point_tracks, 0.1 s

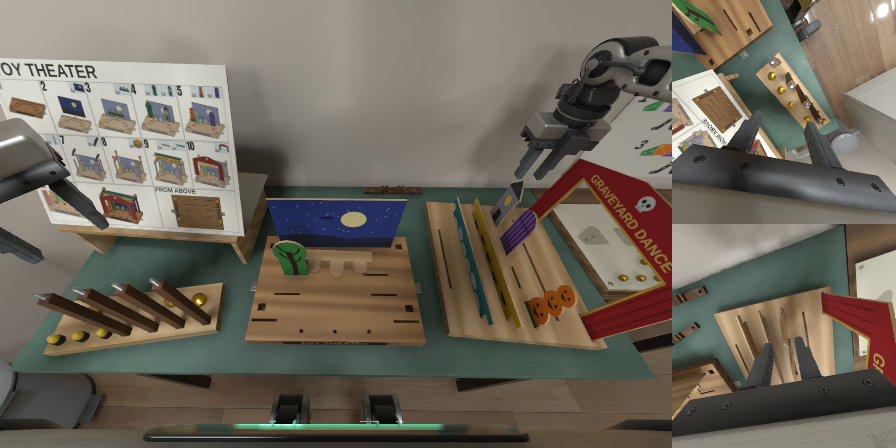R 417 -110 531, 0 62 79, 100 7 -5, 30. L -330 13 301, 0 62 79, -71 56 -44, 60. Base. Head 0 52. Camera 531, 0 -61 -79
0: (571.5, 118.4, 0.437)
1: (517.4, 170.9, 0.532)
2: (541.7, 172.2, 0.530)
10: (-61.3, 149.7, 0.206)
11: (22.1, 253.6, 0.283)
12: (99.9, 215.7, 0.318)
base: (0.000, 0.000, 0.000)
head: (0.001, 0.909)

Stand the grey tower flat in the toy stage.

0: (565.2, 126.3, 0.448)
1: (513.5, 176.3, 0.544)
2: (537.2, 177.6, 0.541)
10: (-61.1, 149.9, 0.206)
11: (22.2, 253.7, 0.283)
12: (100.0, 215.8, 0.318)
head: (0.001, 0.908)
